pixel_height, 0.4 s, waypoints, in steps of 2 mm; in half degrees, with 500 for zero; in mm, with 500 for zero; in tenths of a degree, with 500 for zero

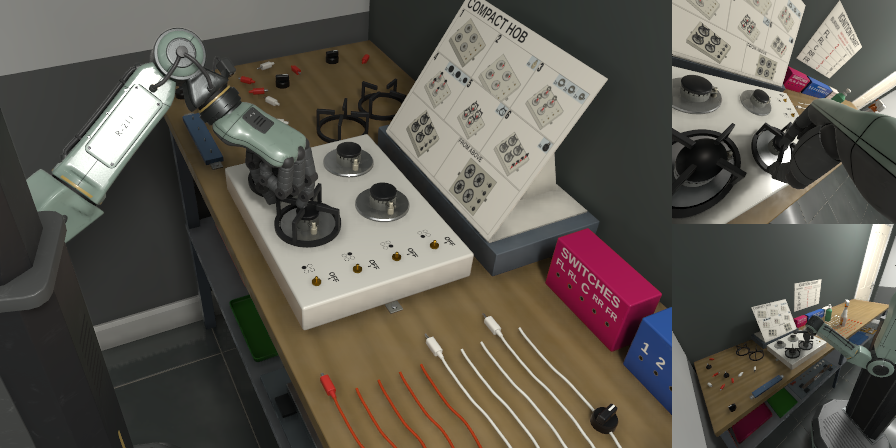R -74 645 835, 10 99 -6, 93 -11 -36, 17, tips 20 31 148, 21 81 150, 8 54 76, -13 51 67. Base. Camera 1559, 0 64 77, 100 -1 0

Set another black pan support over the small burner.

R285197456500500500501t500499500i500501500m500500500r500499501 B500500500
